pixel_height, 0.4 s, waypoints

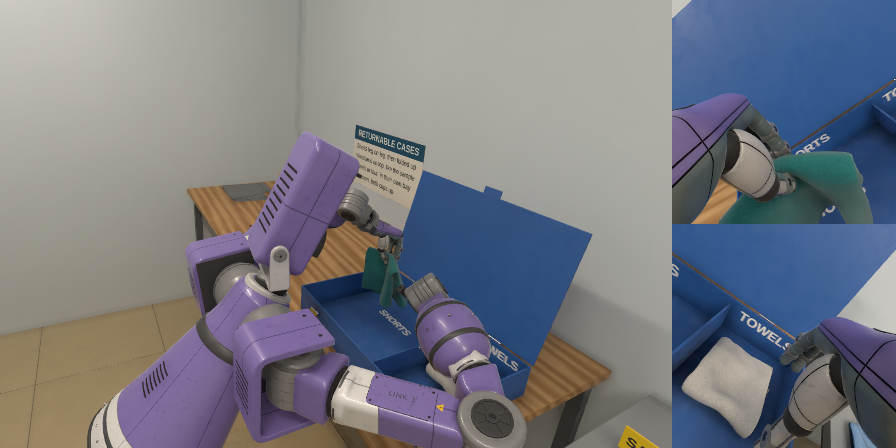R 313 618 816, 10 99 6, 87 -11 48, 83, tips 15 -2 126, 24 95 126, 6 96 125, -10 40 66. L 189 537 1099, 13 99 8, -87 15 -47, 7, tips 12 -37 125, 21 -58 126, 4 -59 126, -13 -52 122. Base. Camera 789, 2 37 93, 100 -6 0

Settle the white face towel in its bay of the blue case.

R445348132504500494488t500507499i500494500m500492500r501500500 L389259253500500500493t504491498i499506498m500505498r500501499 B500500500
